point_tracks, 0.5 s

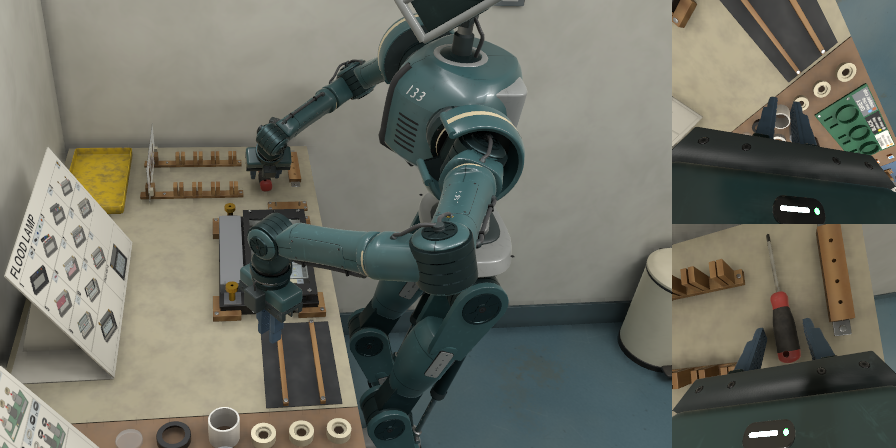R -186 -132 2001, -17 33 93, 98 -5 19, 52. L -116 187 1333, -7 80 60, 69 47 -55, 20. Base. Camera 1124, 7 -80 -59
0: (268.0, 153.9, 1.890)
1: (250.4, 173.3, 1.994)
2: (277.6, 172.3, 2.008)
10: (269.9, 277.7, 1.262)
11: (276.0, 335.9, 1.322)
12: (261.3, 323.5, 1.344)
base: (0.000, 0.000, 0.000)

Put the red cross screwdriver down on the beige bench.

0: (268.6, 121.5, 1.836)
1: (250.5, 143.2, 1.940)
2: (278.5, 142.4, 1.954)
10: (269.9, 277.8, 1.262)
11: (276.0, 335.9, 1.323)
12: (261.3, 323.6, 1.344)
